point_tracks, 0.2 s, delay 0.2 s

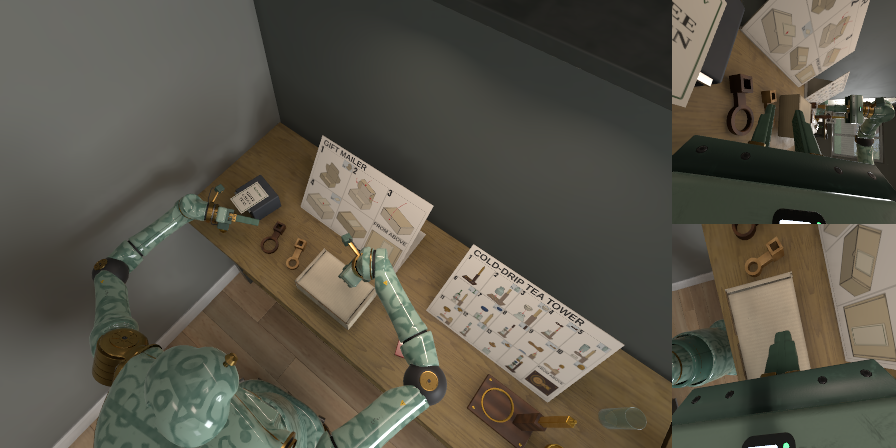R 34 133 1180, -30 17 94, 64 -69 33, 0. L -267 -6 1312, 94 21 26, 27 1 -96, 26. Base. Camera 1280, -3 -45 -89
0: (361.3, 265.4, 1.068)
1: (344.5, 270.5, 1.177)
2: (348.7, 265.6, 1.184)
10: (216.6, 213.1, 1.281)
11: (254.3, 221.1, 1.290)
12: (253.3, 221.1, 1.334)
base: (0.000, 0.000, 0.000)

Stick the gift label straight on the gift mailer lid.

0: (361.3, 265.3, 1.068)
1: (344.4, 270.5, 1.177)
2: (348.7, 265.6, 1.184)
10: (187.4, 209.3, 1.299)
11: (225.6, 203.5, 1.321)
12: (225.1, 209.9, 1.360)
